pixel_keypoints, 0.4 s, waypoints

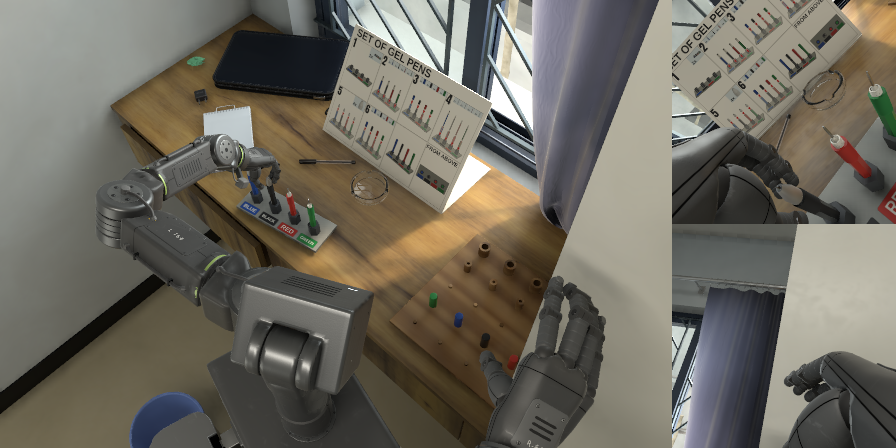R 164 90 563, 13 -51 85, 51 -70 -50, 81, tips 13 -10 103, 18 89 104, 3 90 105, -11 90 102, -24 88 86. L -163 -99 1502, 6 57 82, -75 57 -34, 19, tips 13 -23 104, 21 -56 106, 5 -55 105, -8 -34 53, -18 -33 48. Base. Camera 2165, -8 -57 -82

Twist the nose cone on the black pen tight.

R707810500651702500726595500t500500500 L423385500428446496436425503t500500500i499500500m500499500r500501501l500501501 B500500500
